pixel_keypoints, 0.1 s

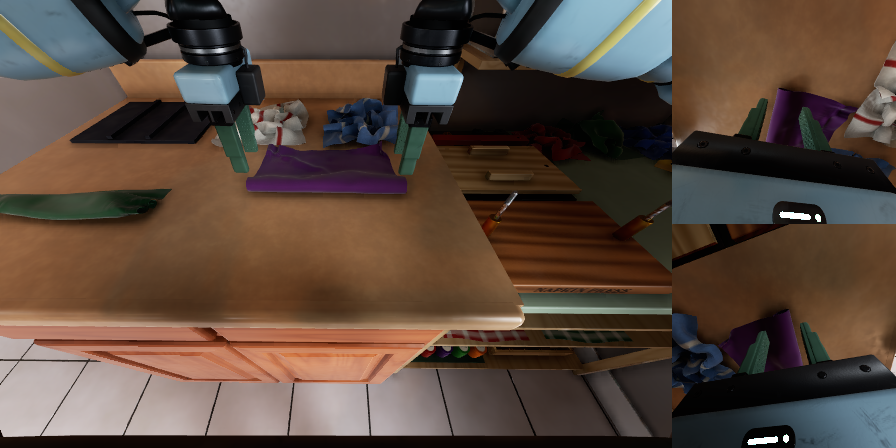R 104 -104 341, 1 66 75, -5 75 -66, 45. L -140 -108 345, -3 65 76, 1 -76 65, 45. Base. Head 0 49. Camera 1159, 0 -66 -75

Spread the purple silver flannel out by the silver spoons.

R591256491564382494571417494 L380254496414379496402413494 B500500500 E501500
